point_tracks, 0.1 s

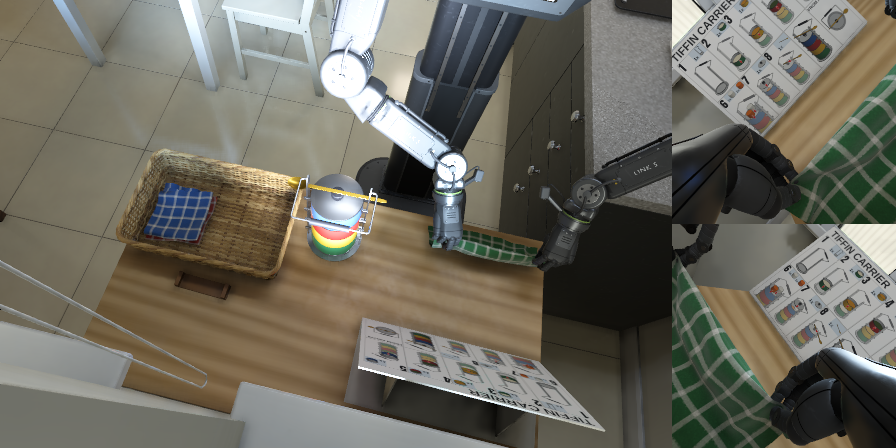R 262 36 1079, -3 47 88, 12 88 -46, 0, tips 13 36 102, 19 47 104, 5 47 104, -8 36 47, -18 35 43. L 479 83 1068, -5 44 90, 37 -83 42, 0, tips 14 -34 104, 20 -46 105, 5 -45 104, -8 -36 47, -19 -35 43. Base. Camera 1069, 4 -42 -91
0: (458.5, 213.6, 0.974)
1: (443.8, 234.4, 1.084)
2: (445.7, 241.9, 1.075)
3: (0.013, 0.036, 0.102)
4: (0.019, 0.047, 0.104)
5: (0.005, 0.047, 0.104)
6: (-0.008, 0.036, 0.047)
7: (-0.018, 0.035, 0.043)
10: (563.4, 237.6, 0.960)
11: (538.5, 254.7, 1.072)
12: (537.0, 262.0, 1.063)
13: (0.014, -0.034, 0.104)
14: (0.020, -0.046, 0.105)
15: (0.005, -0.045, 0.104)
16: (-0.008, -0.036, 0.047)
17: (-0.019, -0.035, 0.043)
base: (0.000, 0.000, 0.000)

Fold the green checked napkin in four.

0: (454.6, 227.6, 0.983)
1: (440.1, 245.8, 1.095)
2: (441.8, 253.4, 1.086)
3: (0.014, 0.039, 0.101)
4: (0.019, 0.045, 0.104)
5: (0.005, 0.046, 0.104)
6: (-0.008, 0.035, 0.048)
10: (557.8, 251.2, 0.969)
11: (534.1, 266.1, 1.081)
12: (532.6, 273.5, 1.073)
13: (0.014, -0.042, 0.101)
14: (0.019, -0.042, 0.103)
15: (0.004, -0.043, 0.103)
16: (-0.008, -0.035, 0.048)
17: (-0.018, -0.035, 0.043)
